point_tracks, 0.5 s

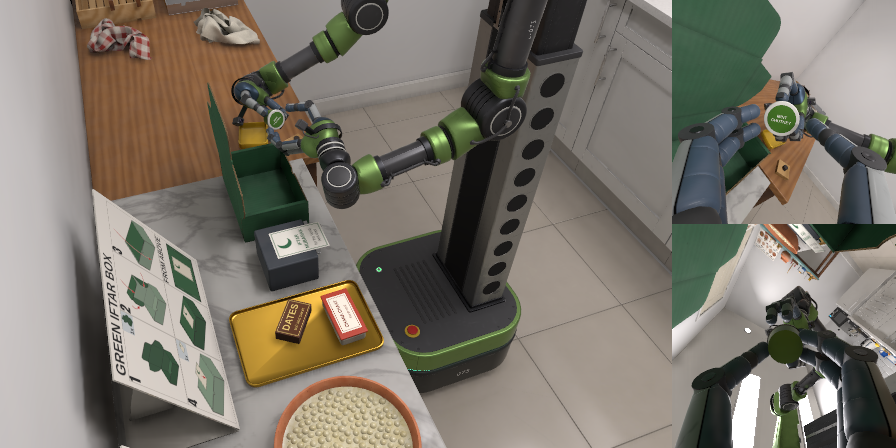R -148 -246 1358, 49 55 -67, 68 24 70, 30, tips 0 -23 145, 12 24 146, -12 23 146. L -117 -228 1327, -73 -41 54, 52 -85 6, 50, tips 0 33 145, 12 -34 146, -12 -34 146. Base. Camera 1837, 0 -70 -72
0: (249.0, 93.2, 1.439)
1: (261.6, 110.6, 1.341)
2: (278.0, 118.7, 1.376)
3: (0.000, -0.023, 0.145)
4: (0.012, 0.024, 0.146)
5: (-0.012, 0.023, 0.146)
10: (321.1, 138.2, 1.262)
11: (290.4, 107.1, 1.329)
12: (273.9, 133.7, 1.325)
13: (0.000, 0.033, 0.145)
14: (0.012, -0.034, 0.146)
15: (-0.012, -0.034, 0.146)
base: (0.000, 0.000, 0.000)

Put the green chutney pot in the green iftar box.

0: (249.1, 93.3, 1.439)
1: (264.2, 111.9, 1.346)
2: (275.6, 117.5, 1.370)
3: (0.000, -0.010, 0.140)
4: (0.012, 0.011, 0.141)
5: (-0.012, 0.012, 0.143)
10: (313.9, 135.2, 1.283)
11: (284.7, 103.7, 1.350)
12: (267.0, 132.2, 1.346)
13: (0.000, 0.037, 0.145)
14: (0.012, -0.036, 0.147)
15: (-0.012, -0.036, 0.146)
